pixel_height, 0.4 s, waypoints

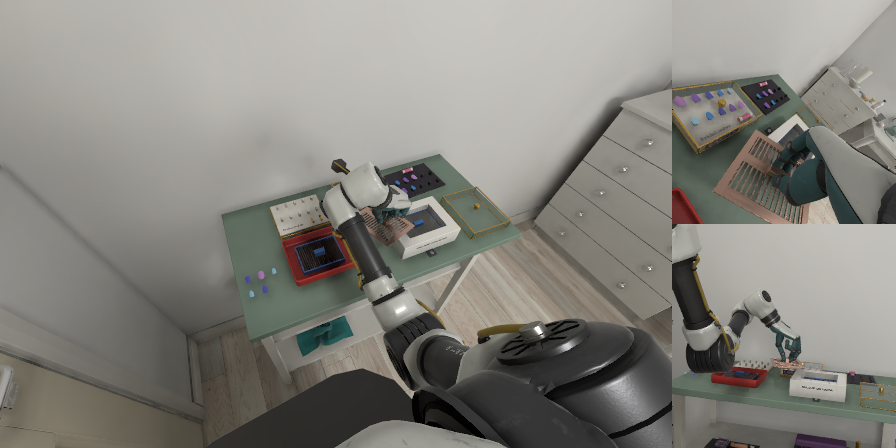R 128 585 513, 0 100 2, 75 -2 66, 5, tips 15 35 124, 24 55 126, 6 55 125, -10 42 56, -22 41 51. Base. Camera 691, 0 77 64, 100 0 0

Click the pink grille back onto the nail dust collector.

R393214107501465498495t510554457i492469482m498473480r500502499l500500500
